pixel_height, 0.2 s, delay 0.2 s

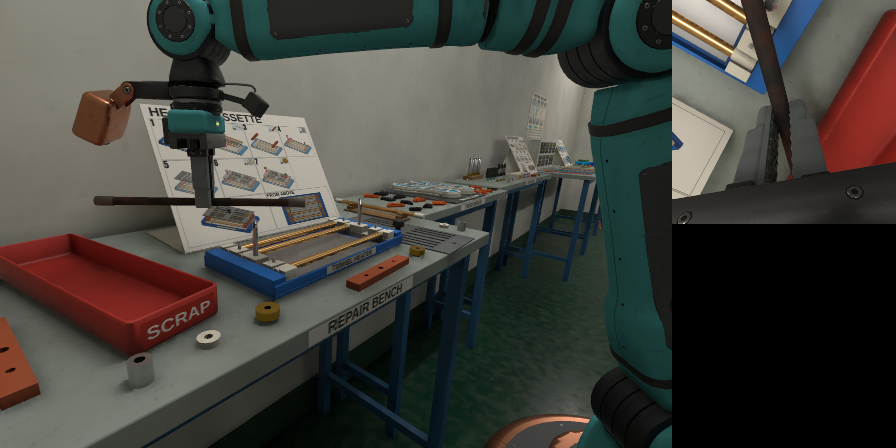R -191 95 492, 1 100 0, 10 0 -99, 11. Camera 217, 1 25 97, 100 -3 0

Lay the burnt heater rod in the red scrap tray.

R101210112500559500489
